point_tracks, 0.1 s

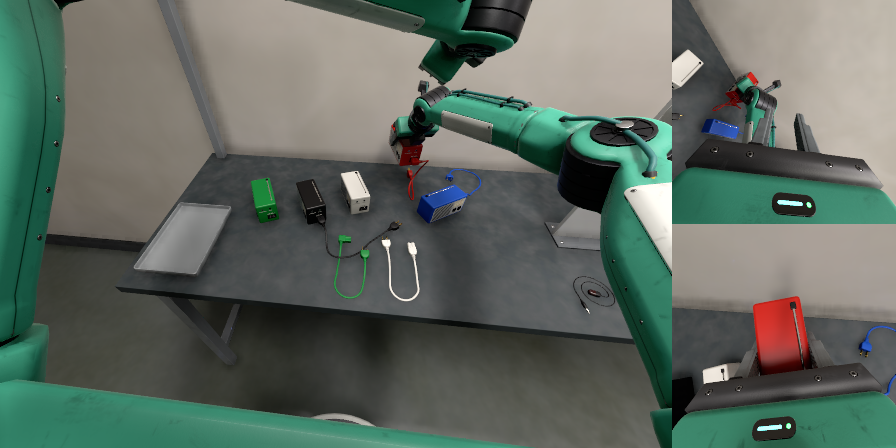R 211 -259 847, -9 8 99, 99 -11 10, 60. L 184 -289 456, 17 -36 92, 54 -75 -39, 32. Camera 611, 0 -67 -74
0: (418.0, 122.3, 0.728)
1: (390.5, 140.7, 0.844)
2: (415.3, 138.5, 0.851)
10: (464.2, 29.1, 0.345)
11: (455.9, 34.7, 0.446)
12: (434.3, 65.4, 0.466)

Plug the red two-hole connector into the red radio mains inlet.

0: (411.1, 137.1, 0.755)
1: (387.1, 153.6, 0.871)
2: (408.2, 151.8, 0.877)
10: (464.2, 29.2, 0.345)
11: (455.9, 34.7, 0.446)
12: (434.3, 65.4, 0.466)
